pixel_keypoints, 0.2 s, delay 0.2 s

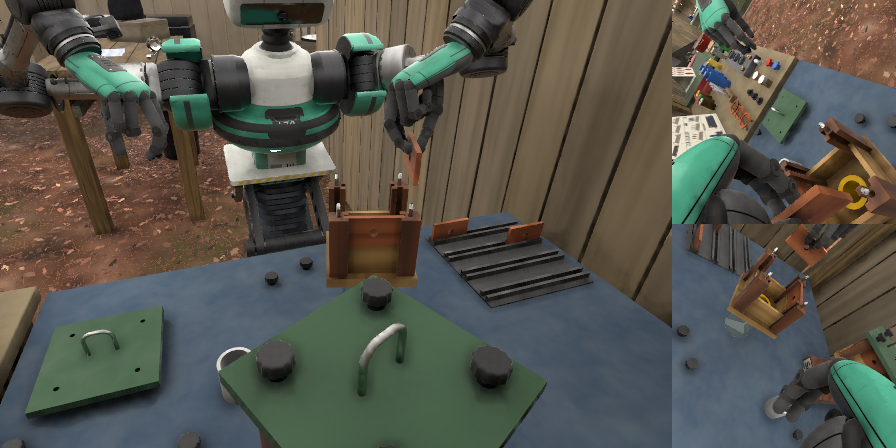R -302 -115 617, -3 92 39, 96 13 -23, 44, tips 15 17 125, 23 76 126, 7 76 125, -10 40 66, -22 39 60. L 112 -118 592, 1 95 31, 100 -2 4, 3, tips 15 -37 125, 25 -55 126, 6 -56 125, -10 -43 56, -22 -42 51. Base. Camera 513, 0 -86 -51

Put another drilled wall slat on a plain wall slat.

R289258500285383500318388501t500500500i500500500m500500500r500500500l500500500 L576259509578389507565389508t502488496i498507497m500506497r500501500l500500500 B500500500
